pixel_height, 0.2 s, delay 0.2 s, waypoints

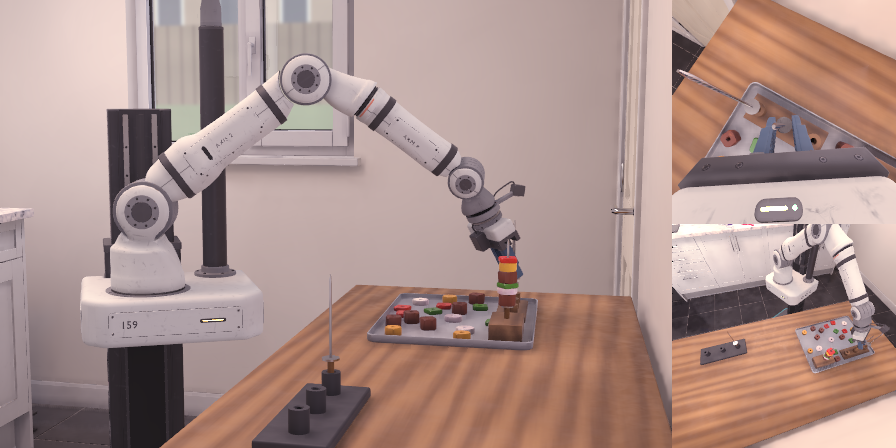R 361 339 1945, 46 87 17, 36 0 -93, 22. Base. Camera 432, 0 12 99, 100 0 0

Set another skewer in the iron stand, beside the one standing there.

R512272088500500500478 B500500500
